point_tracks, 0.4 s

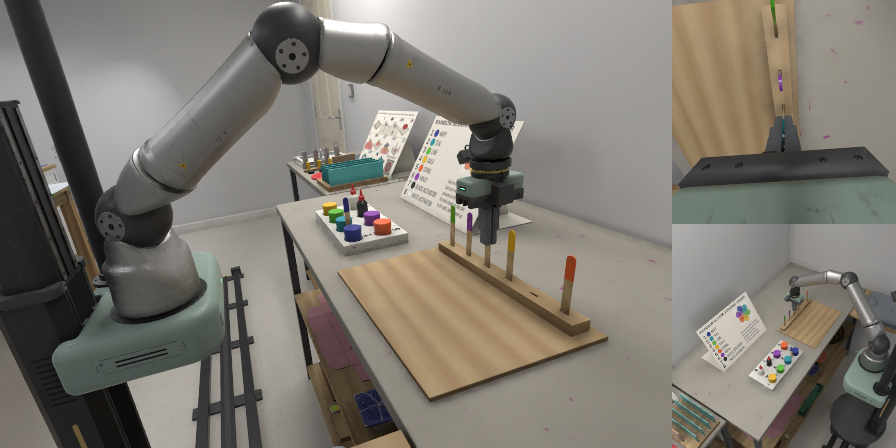R 291 26 717, 11 94 33, 95 -19 24, 2. Base. Camera 383, -11 -94 -33
0: (488.8, 175.0, 0.677)
1: (482.4, 237.8, 0.714)
2: (492.1, 235.5, 0.719)
base: (0.000, 0.000, 0.000)

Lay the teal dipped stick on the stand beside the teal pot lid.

0: (477.3, 147.9, 0.677)
1: (471.7, 211.8, 0.716)
2: (481.2, 210.1, 0.719)
